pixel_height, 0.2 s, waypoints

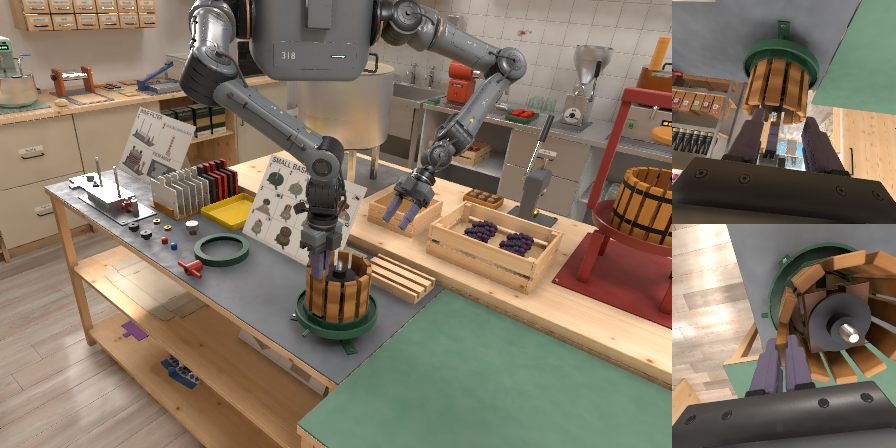R -5 611 925, -1 100 0, 64 1 77, 11. L 190 560 1108, -52 71 -48, 69 1 -73, 46. Base. Camera 817, 3 46 89, 100 -5 0

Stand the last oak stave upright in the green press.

R319274195500500500495 L394220258 B500500500
